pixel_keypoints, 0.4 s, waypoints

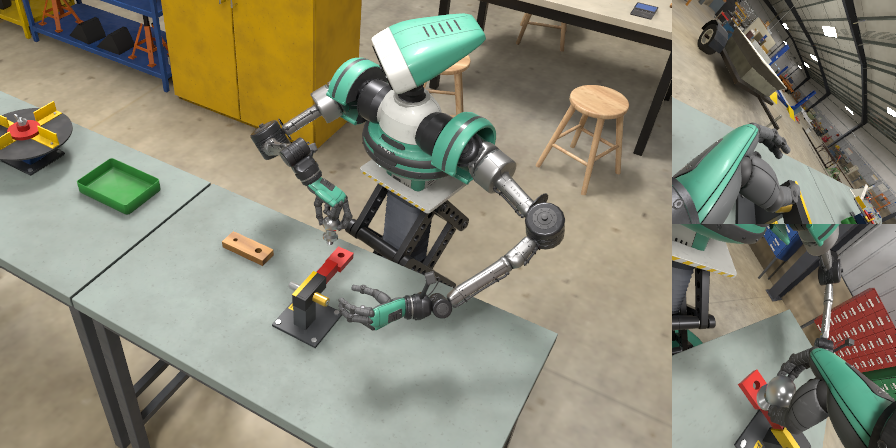R -13 -4 1907, -6 87 49, 97 17 -19, 37, tips 16 21 124, 24 73 125, 6 72 125, -10 43 56, -22 41 51. L 35 178 1743, -85 -36 38, 53 -56 64, 45, tips 15 -17 124, 24 -76 125, 6 -77 125, -10 -40 66, -21 -39 60. Base. Camera 1482, 2 -75 -66

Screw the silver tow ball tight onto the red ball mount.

R507454492497507498512508503t502531490i498484496m500484494r499500500l501500500 L556636500519595499507617501t500500500i500500500m500500500r500500500l500500500 B500500500
